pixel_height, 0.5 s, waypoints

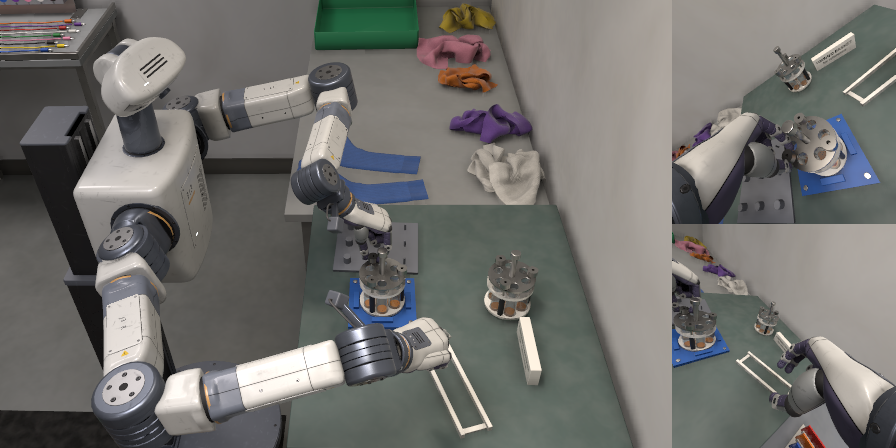R 93 887 704, 1 95 31, 84 -18 51, 38, tips 14 20 125, 24 73 125, 6 73 125, -10 40 66, -22 39 60. L 38 958 1023, 0 100 0, -98 0 -17, 3, tips 8 -34 126, 25 -59 126, 7 -45 71, -10 -41 64, -21 -40 58. Camera 1069, -3 65 76, 100 4 0

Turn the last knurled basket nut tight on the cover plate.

R414355183t500500500i500500500m500501500r500500500l501501499 L372254111500500500504t496503498i500494500m500500499r500500499l500500500
